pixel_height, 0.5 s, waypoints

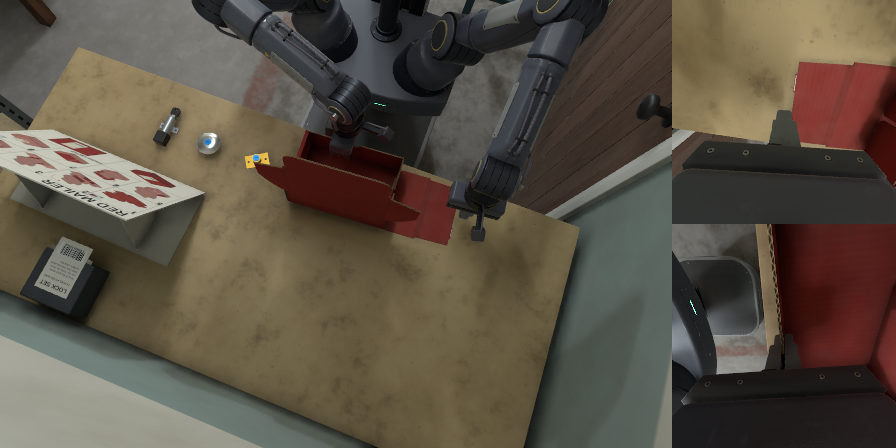R 29 1015 454, 0 100 0, -29 0 -96, 3. L 300 1006 293, 2 100 0, -96 2 28, 0. Base. Camera 1049, 1 97 26, 100 -1 0

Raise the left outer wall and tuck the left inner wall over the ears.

R344149031500500500497 L462214030500501499504 B500500500
